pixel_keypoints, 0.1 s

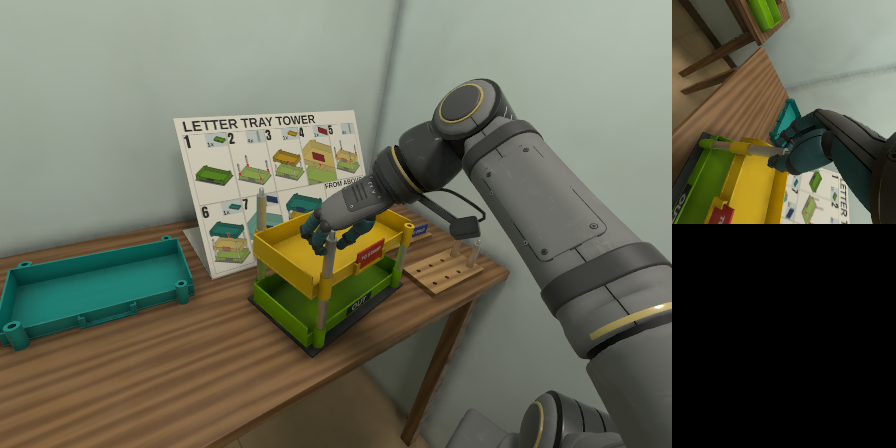R -4 26 439, -21 52 83, -95 11 -30, 13, tips 12 28 105, 18 54 105, 3 53 104. Camera 450, 12 -85 -51

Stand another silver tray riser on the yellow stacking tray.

R525394449515492465482496457t500492499i500505500m501506501
